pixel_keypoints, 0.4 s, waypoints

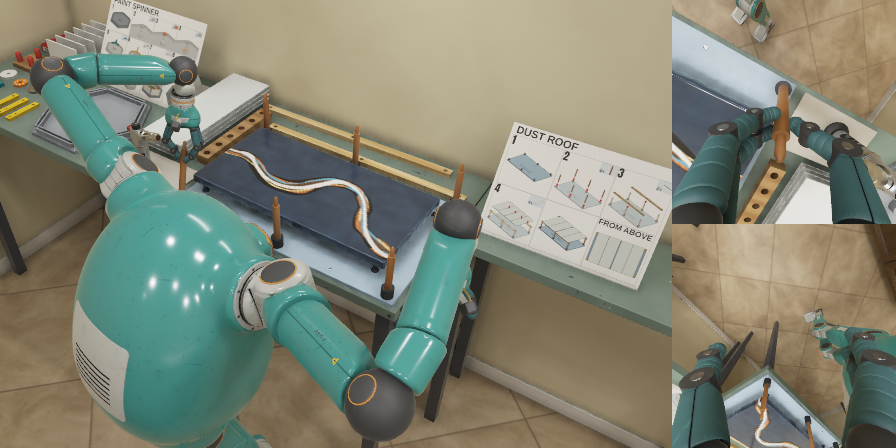R 176 175 1130, -4 76 65, -91 24 -33, 126, tips 0 -75 146, 12 74 147, -12 74 147. L -407 -183 1716, -13 83 55, -99 -17 1, 8, tips 0 13 145, 12 -11 146, -12 -13 146. Base. Camera 2000, 3 -76 -65

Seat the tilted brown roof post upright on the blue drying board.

R609577499634631499562666500i500500500m500499500 L339343483340400492347401492t500494497i500504499m500506498 B500500500
